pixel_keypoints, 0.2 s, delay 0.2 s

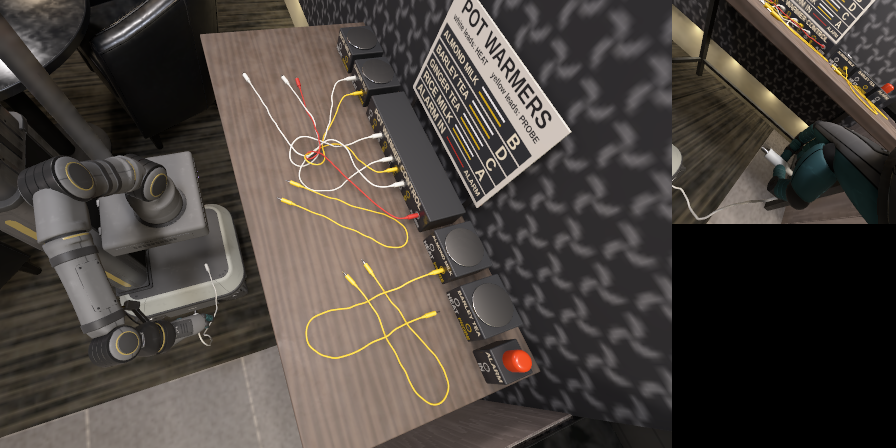R -334 243 791, -19 30 94, 94 -21 25, 1, tips 15 29 90, 15 47 92, 6 38 52. Base. Camera 1591, 16 -40 -90

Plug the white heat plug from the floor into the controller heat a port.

R346642444356645453362642451t502516492i504484488m500500500
